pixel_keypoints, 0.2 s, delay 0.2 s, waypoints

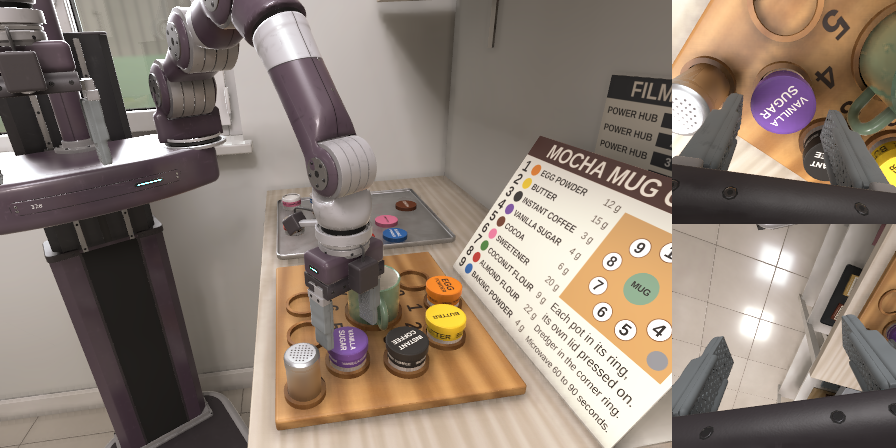R -321 -70 450, 4 91 41, 79 -28 54, 94. L 16 139 548, 4 91 41, 78 -29 56, 68. Base. Camera 436, -5 -91 -41

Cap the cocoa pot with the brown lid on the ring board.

R177233501155422500272392500 L520460586542557576499589583 B500500500
